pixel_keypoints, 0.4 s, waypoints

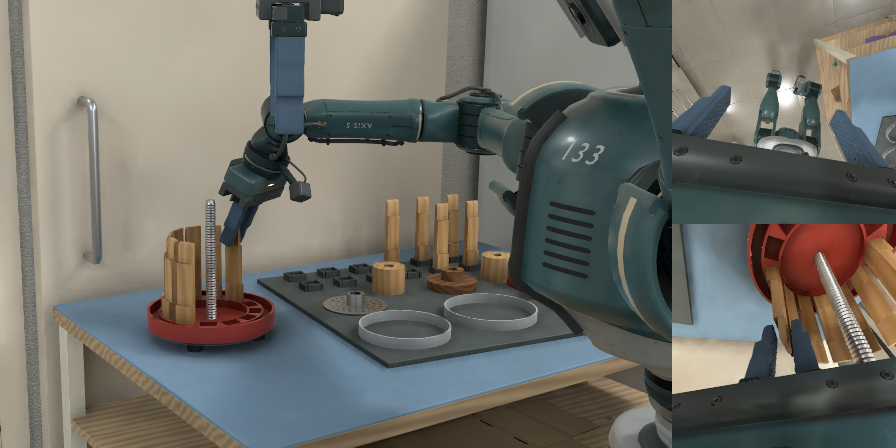R -159 18 1579, -40 83 39, -46 18 -87, 17. L -41 -94 838, -2 98 22, -10 -22 97, 110. Base. Camera 508, 2 -98 -22

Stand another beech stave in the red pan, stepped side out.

R427406497407501499390509495 B500500500
